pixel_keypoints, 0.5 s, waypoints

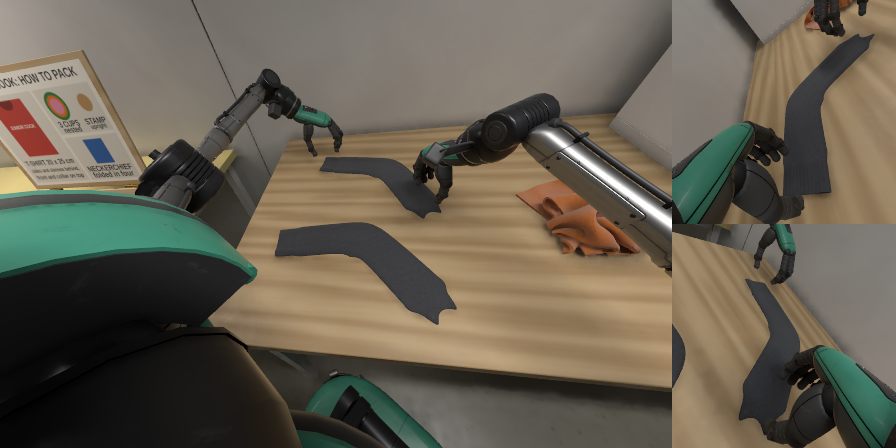R 208 -79 499, 12 61 78, -32 -72 62, 53, tips 15 13 124, 21 80 126, 4 81 125, -12 82 122, -28 83 109. L -32 -227 684, 20 65 73, -97 22 7, 52, tips 15 -13 124, 21 -80 125, 4 -80 125, -12 -81 122, -28 -83 109. Base. Head 42 39. Camera 1209, -15 -65 -74

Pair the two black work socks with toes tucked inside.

R602409570600489556581455558t500500500i500500500m500500500r500500500l500500500 L481355534481413529500406531t500499500i500500499m500500500r500500500l500500500 B500500500
